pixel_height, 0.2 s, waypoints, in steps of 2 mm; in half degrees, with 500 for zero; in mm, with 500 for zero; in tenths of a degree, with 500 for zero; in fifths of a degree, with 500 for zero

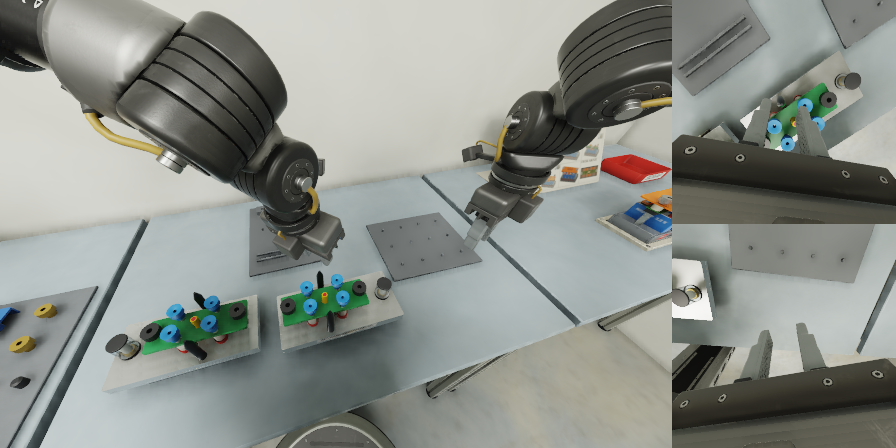R 267 309 293, 0 100 0, 83 0 55, 30. L -33 314 259, 15 95 25, 85 0 -52, 31. Base. Head 1 43. Camera 1352, 0 68 73, 100 0 0

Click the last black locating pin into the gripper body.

R476237522 L316241534500500500540 B500500500 E499500
